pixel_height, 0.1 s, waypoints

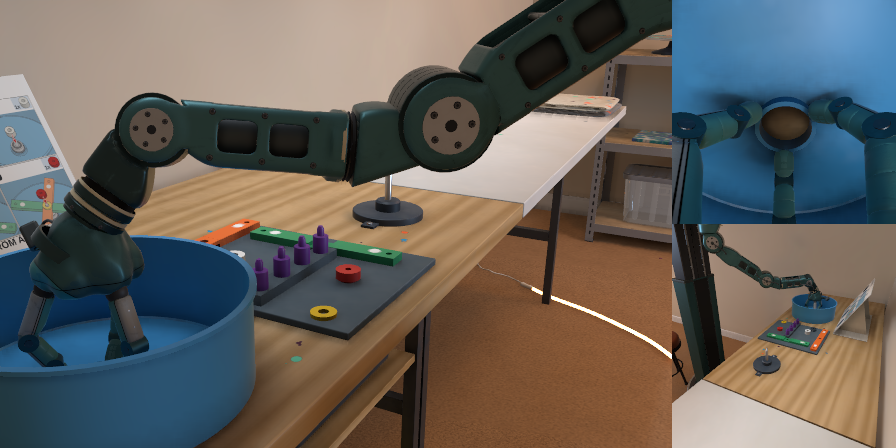R -230 351 607, 0 100 0, 92 1 40, 47, tips 0 -30 152, 28 16 152, -28 16 152. Base. Camera 370, 0 31 95, 100 -1 0

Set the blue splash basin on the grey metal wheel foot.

R098354035500501501485t500513495i487492495m515492495 B500500500
